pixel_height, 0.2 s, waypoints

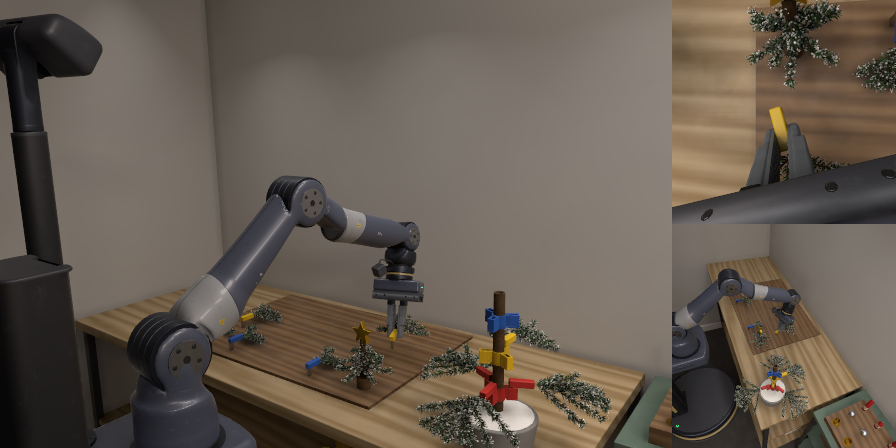R 121 492 1266, -12 94 -31, -92 2 39, 11. Base. Camera 590, -1 18 98, 100 4 0

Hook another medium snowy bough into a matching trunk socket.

R396330100500497499489 B500500500
